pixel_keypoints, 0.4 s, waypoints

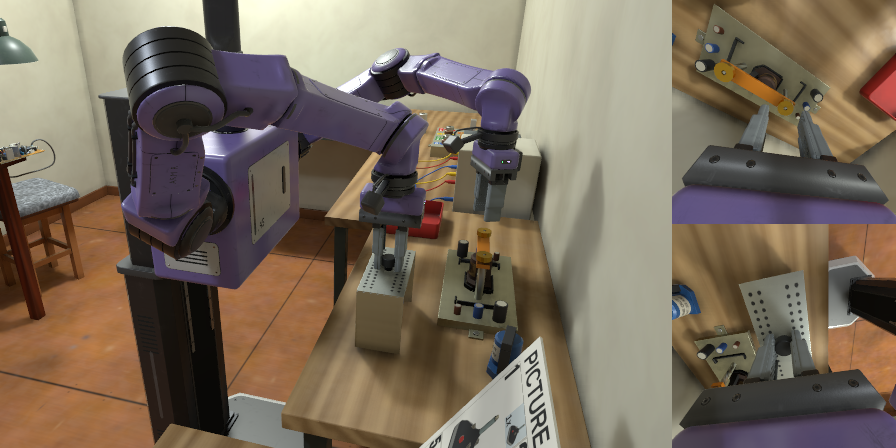R 86 60 824, -1 91 41, -97 -12 23, 23. L 283 -27 953, -1 91 40, -12 -40 91, 42. Base. Camera 1329, 1 -91 -41

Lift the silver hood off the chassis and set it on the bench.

R556450501571557498533550504 L657395507641477507655497508 B500500500
